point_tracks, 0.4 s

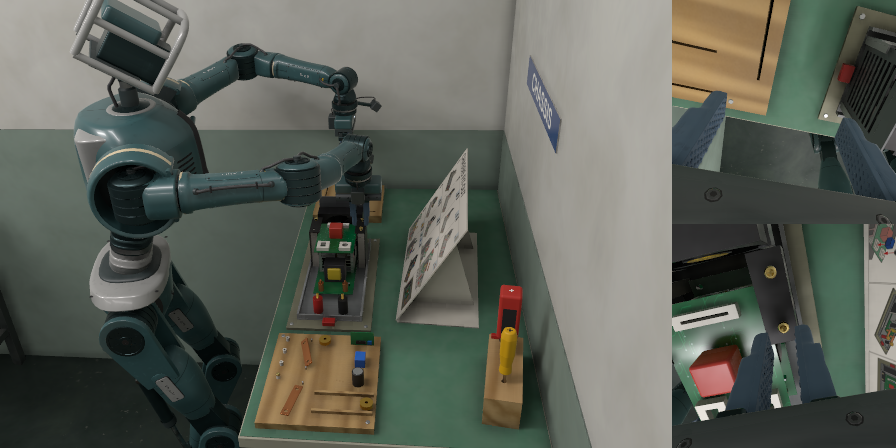R 62 -11 1680, 7 80 59, 99 0 -11, 18. L 30 -198 1855, 5 86 51, -11 51 -85, 84. Base. Camera 995, -4 -86 -51
0: (357.3, 178.7, 1.609)
1: (351.9, 218.7, 1.683)
2: (367.0, 218.7, 1.678)
10: (344.0, 111.5, 1.794)
11: (343.8, 160.1, 1.811)
12: (347.4, 144.4, 1.900)
base: (0.000, 0.000, 0.000)

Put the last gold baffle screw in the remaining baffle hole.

0: (343.4, 189.6, 1.542)
1: (338.4, 230.7, 1.615)
2: (354.1, 230.8, 1.610)
10: (343.9, 111.4, 1.793)
11: (343.7, 160.0, 1.810)
12: (347.3, 144.3, 1.899)
